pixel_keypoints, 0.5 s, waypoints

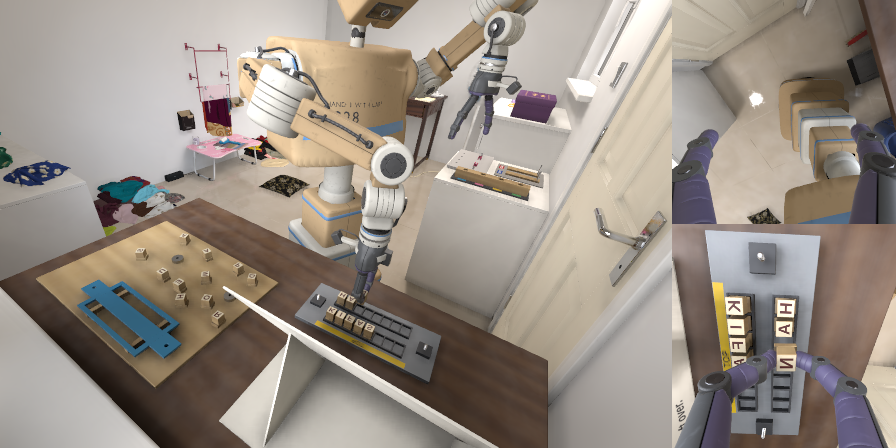R 59 153 676, -10 84 54, 45 -44 77, 11, tips 0 -12 145, 0 15 146. L 363 -249 833, -10 84 54, -84 22 -50, 126, tips 0 75 146, 0 -74 147. Base. Camera 1292, 10 -84 -54

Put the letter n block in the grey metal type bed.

R533538500523607506526598494t500529483i500457472 L648290500 B500500500
